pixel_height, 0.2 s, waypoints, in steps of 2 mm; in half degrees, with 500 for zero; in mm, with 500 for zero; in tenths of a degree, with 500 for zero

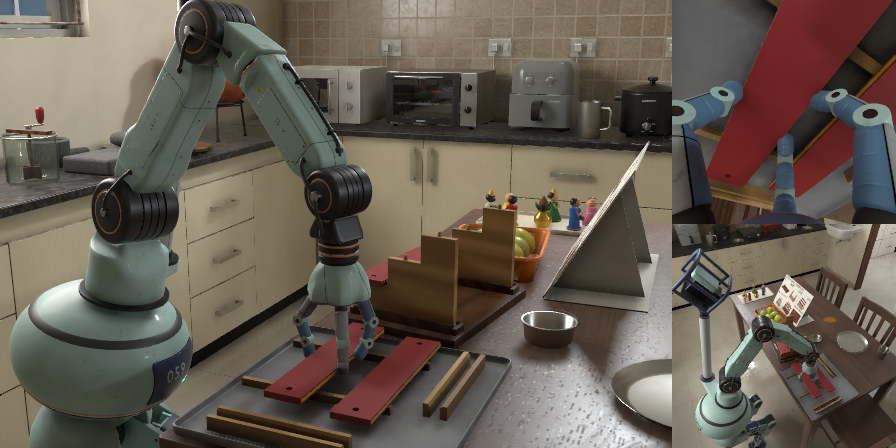R 1 474 1116, 0 100 0, 90 0 -44, 62, tips 0 -49 147, 28 19 147, -29 19 147. Base. Camera 1261, 0 24 97, 100 1 0

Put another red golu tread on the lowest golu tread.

R340326414500500500485t500524496i492485496m508485496
